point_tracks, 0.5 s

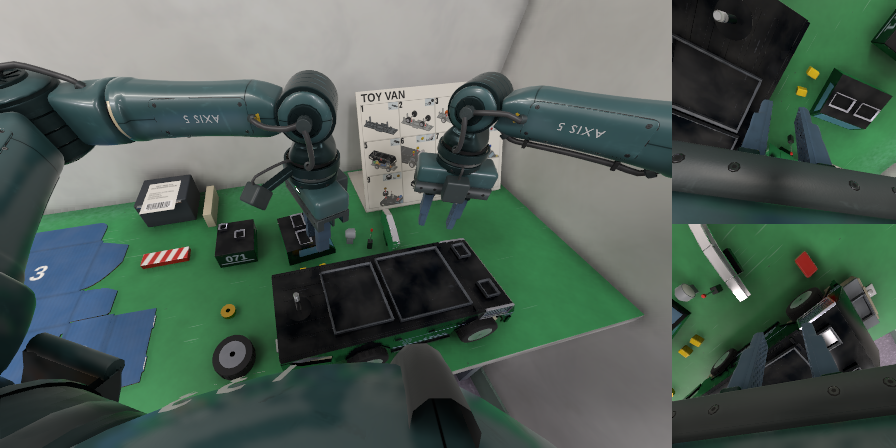R 184 -9 494, 0 70 71, 98 14 -14, 39. L -30 20 442, 0 70 72, -49 -63 61, 26. Base. Head 16 46. Camera 511, 0 -70 -72
0: (456.7, 161.7, 0.408)
1: (419.2, 216.1, 0.498)
2: (452.3, 220.5, 0.490)
10: (312.4, 174.7, 0.356)
11: (310.5, 226.5, 0.456)
12: (323.0, 244.8, 0.428)
base: (0.000, 0.000, 0.000)
head: (0.272, 0.798)

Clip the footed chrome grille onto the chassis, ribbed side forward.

0: (406.8, 152.9, 0.497)
1: (382.7, 202.4, 0.582)
2: (409.6, 201.5, 0.584)
10: (295.9, 171.2, 0.387)
11: (290.2, 227.2, 0.475)
12: (315.7, 230.1, 0.470)
head: (0.270, 0.798)
